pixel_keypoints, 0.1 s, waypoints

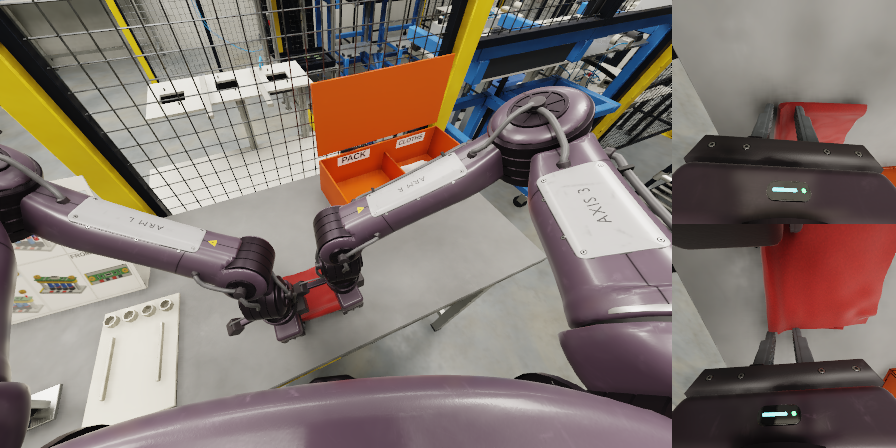R 21 187 626, 6 58 81, -39 -74 55, 24. L -91 225 597, 13 49 86, -33 -80 51, 30. Base. Head -6 53. Camera 627, 0 -60 -80

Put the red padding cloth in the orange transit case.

R505583504511620506505601500 L445627503460628500464655506 B500500500 E503500
